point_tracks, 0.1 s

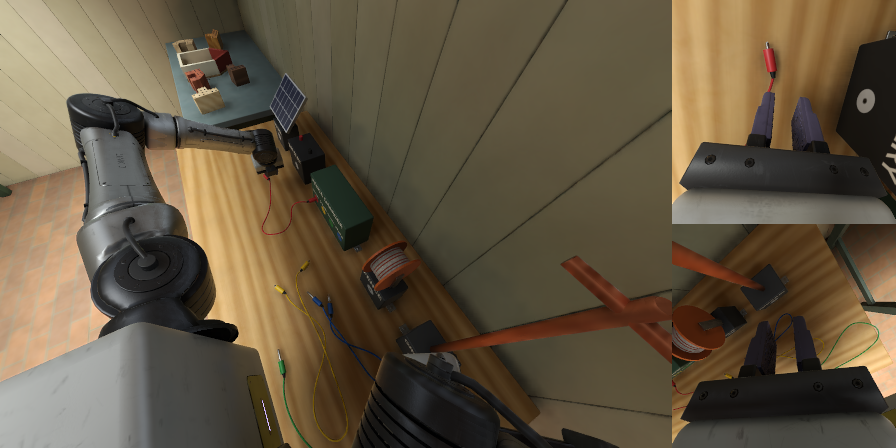R 135 214 269, 48 47 75, 2 84 -54, 23. L -245 -201 840, -15 19 97, 92 -33 21, 23. Base. Head 63 57. Camera 680, 0 -54 -84
0: (431.7, 420.1, 0.180)
1: (442.1, 379.3, 0.281)
2: (452.3, 424.6, 0.258)
10: (264.8, 153.7, 0.724)
11: (275.3, 167.9, 0.845)
12: (264.1, 171.1, 0.836)
base: (0.000, 0.000, 0.000)
head: (1.099, 1.000)

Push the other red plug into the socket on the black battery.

0: (431.9, 420.3, 0.179)
1: (442.3, 379.3, 0.281)
2: (452.5, 424.7, 0.258)
10: (263.6, 151.6, 0.738)
11: (271.8, 166.0, 0.858)
12: (261.3, 170.3, 0.846)
